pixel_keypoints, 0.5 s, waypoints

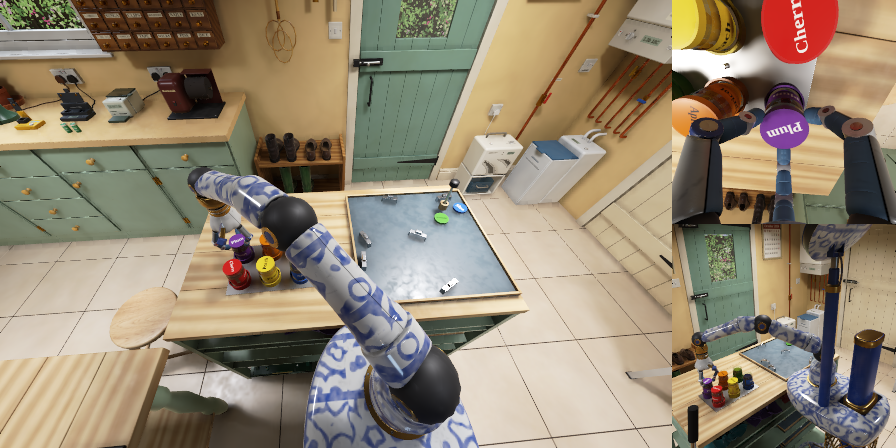R -329 54 787, 0 64 77, -95 -24 20, 51, tips 0 -33 146, 29 17 146, -29 16 146. Base. Head -4 50. Camera 742, 0 -64 -77

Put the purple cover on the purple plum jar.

R388488502411528501391519503t500494500i505503500m495503500 B500500500
